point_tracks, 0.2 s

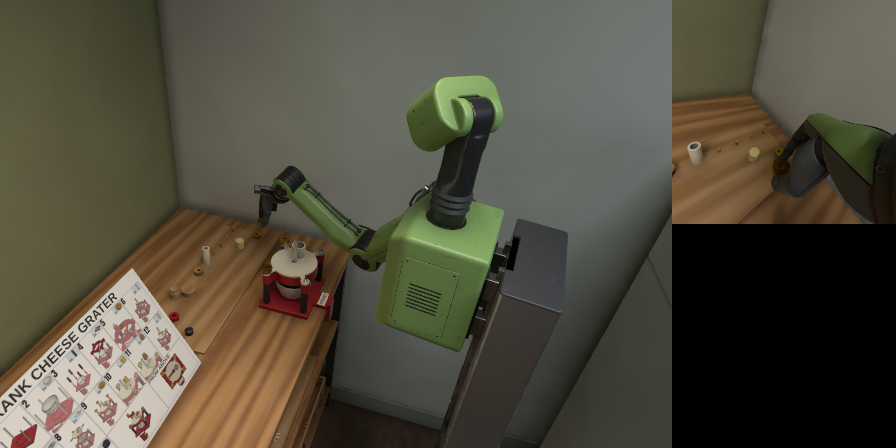R -224 -13 1470, -29 82 49, -28 -56 78, 13, tips 15 27 124, 16 65 125, 6 45 63, -10 44 55. Base. Camera 1849, 9 -83 -56
0: (270.4, 184.7, 1.411)
1: (262.5, 221.6, 1.457)
2: (260.8, 215.7, 1.482)
3: (0.015, 0.027, 0.124)
4: (0.016, 0.065, 0.125)
5: (0.006, 0.045, 0.063)
6: (-0.010, 0.044, 0.055)
base: (0.000, 0.000, 0.000)

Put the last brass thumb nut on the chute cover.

0: (270.7, 182.7, 1.385)
1: (262.4, 219.4, 1.435)
2: (261.2, 215.8, 1.451)
3: (0.016, 0.038, 0.121)
4: (0.017, 0.055, 0.123)
